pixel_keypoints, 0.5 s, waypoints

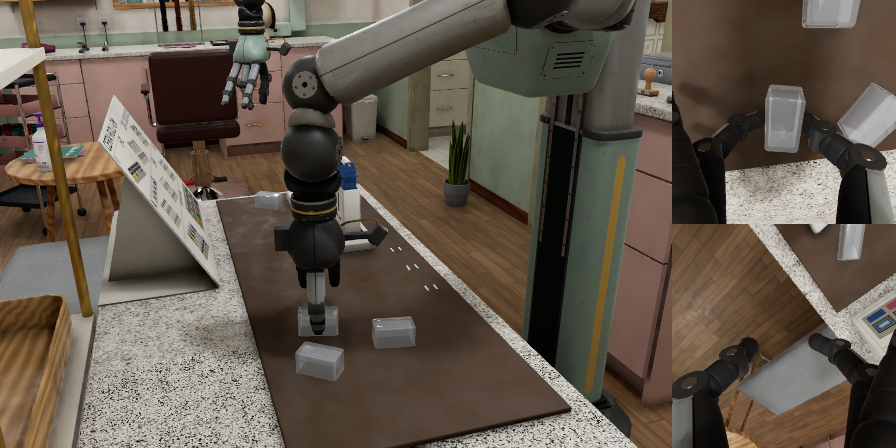R -184 -288 1428, 2 93 36, -35 35 -87, 45, tips 0 -32 145, 23 99 132, 0 30 147, -23 103 129. L -24 126 855, 3 93 36, 1 36 -93, 24, tips 0 21 144, 23 -95 136, 0 -21 146, -23 -93 137. Base. Camera 1231, -3 -93 -37

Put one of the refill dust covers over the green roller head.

R416234500427309502413317498t500500500i500505496m500500500r500501499 L478408558479531564484520546t500471486i500509505m500542475r500514508 B500500500
